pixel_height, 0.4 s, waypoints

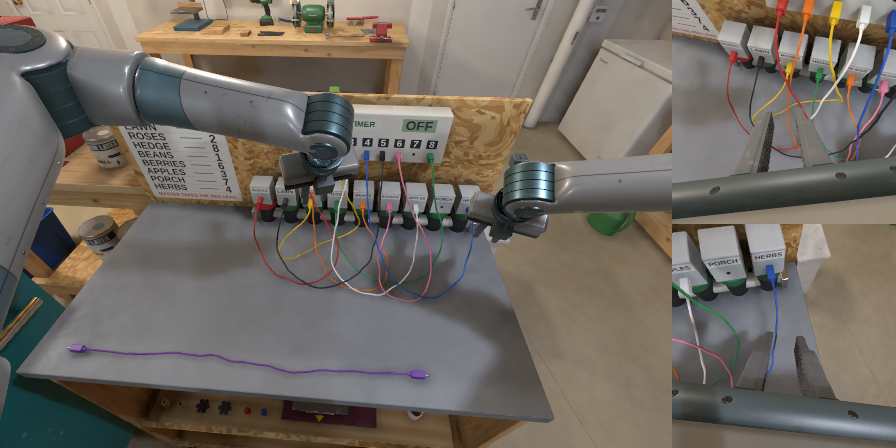R 350 511 490, 20 86 46, 91 0 -41, 30. L -50 418 514, -14 86 49, 96 -1 29, 30. Base. Head 4 44. Camera 671, 0 70 72, 100 0 0

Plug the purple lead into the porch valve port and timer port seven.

R472265148499542501500 L240235200498458500500 B500500500 E500500
